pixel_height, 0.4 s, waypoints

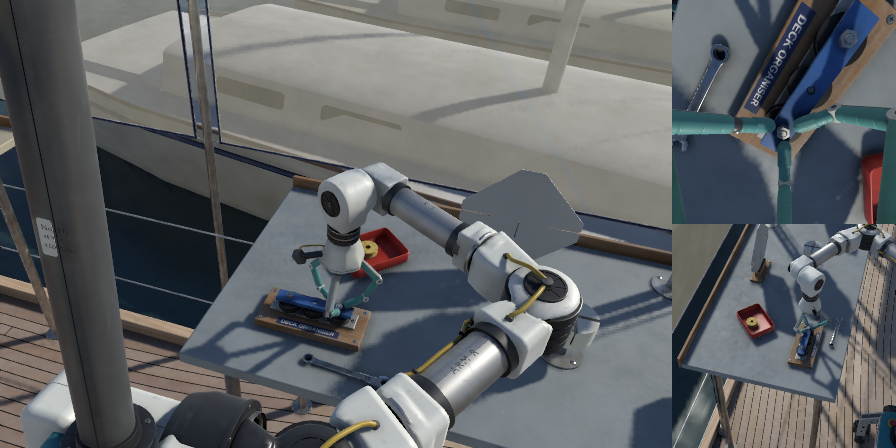R 36 825 775, 0 100 0, 27 0 96, 22, tips 0 -17 168, 15 9 167, -15 9 168. Camera 855, 2 61 79, 100 -4 0

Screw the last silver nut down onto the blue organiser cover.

R337314031500450500500t500500500i500500500m500500500
